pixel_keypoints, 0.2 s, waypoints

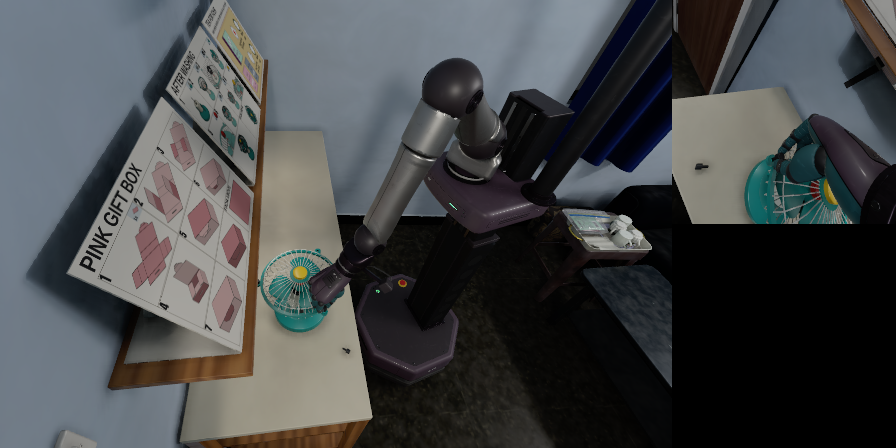R -29 219 844, -14 62 77, -79 40 -46, 0, tips 14 37 125, 16 58 126, 7 44 66, -10 42 59, -21 41 53. Base. Camera 957, 8 -68 -73

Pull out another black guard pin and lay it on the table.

R494585492492614495484622491t503520493i503480492m500500499r499501499l500501499 B500500500
